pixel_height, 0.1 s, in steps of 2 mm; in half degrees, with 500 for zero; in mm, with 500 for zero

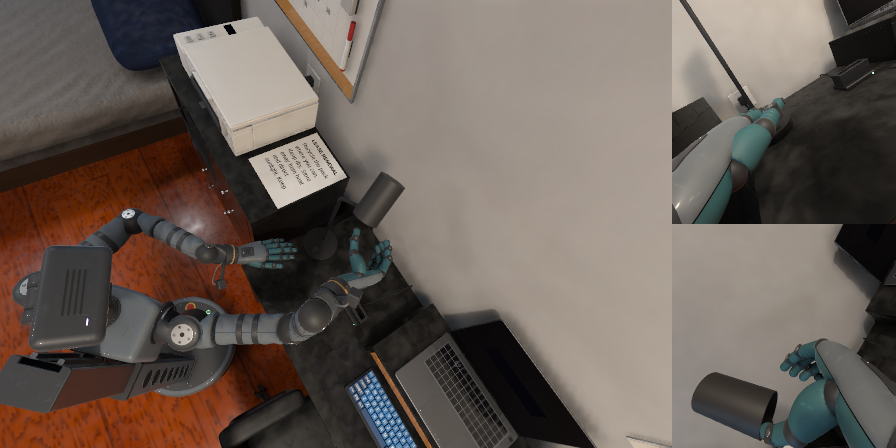R 199 639 240, 16 6 99, 92 36 -17, 68, tips 15 5 124, 21 88 125, 4 88 125, -12 90 122, -28 94 107. L -40 1058 278, 47 88 -7, -85 43 -30, 29, tips 56 -104 74, 26 -140 101, 4 -154 102, -18 -145 97, -40 -123 85. Camera 1882, 16 91 39, 98 -18 0

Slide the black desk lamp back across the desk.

R362239599487494495479t500512500i500488500m500488500r500488500l500491502 L269265412500500500499t500500500i500497496m500500500r500500500l500500500
